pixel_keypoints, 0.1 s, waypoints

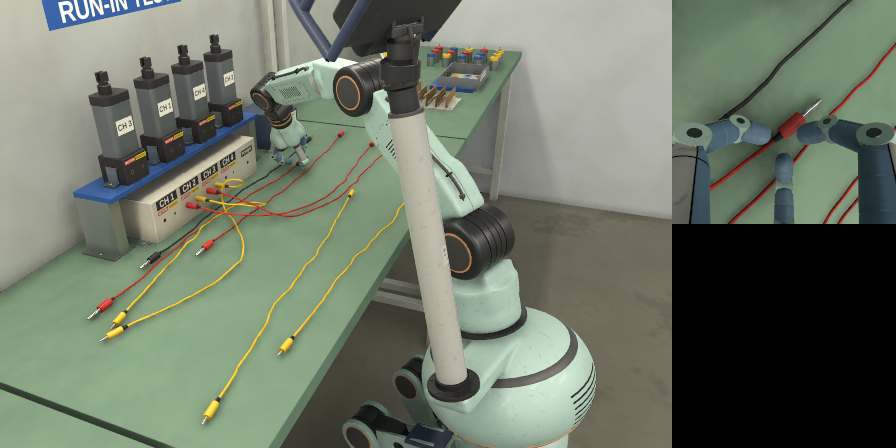R -107 -177 1617, 23 60 76, 97 -20 -14, 28, tips 0 -22 132, 19 11 133, -19 11 133. Base. Camera 631, -3 -88 -48

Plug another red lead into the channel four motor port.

R451367505455415505470410506t500501500i500500500m500500500 B499500500
